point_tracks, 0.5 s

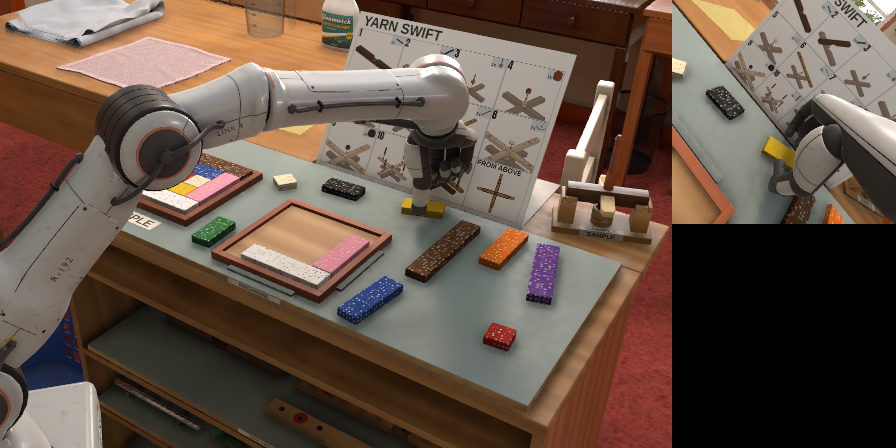R 147 -41 1354, 0 84 55, 22 -53 82, 31, tips 23 30 157, 23 102 159, 9 62 105, -14 57 93, -31 56 84. Base. Camera 1563, 1 -85 -52
0: (425.5, 135.6, 1.288)
1: (419.0, 206.4, 1.333)
2: (423.0, 191.4, 1.374)
3: (0.023, 0.030, 0.157)
4: (0.023, 0.102, 0.159)
5: (0.009, 0.062, 0.105)
6: (-0.014, 0.057, 0.093)
7: (-0.031, 0.056, 0.084)
base: (0.000, 0.000, 0.000)

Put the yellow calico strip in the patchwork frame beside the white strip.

0: (425.0, 146.0, 1.297)
1: (419.9, 213.0, 1.350)
2: (422.6, 203.9, 1.375)
3: (0.024, 0.045, 0.155)
4: (0.024, 0.089, 0.157)
7: (-0.030, 0.056, 0.085)
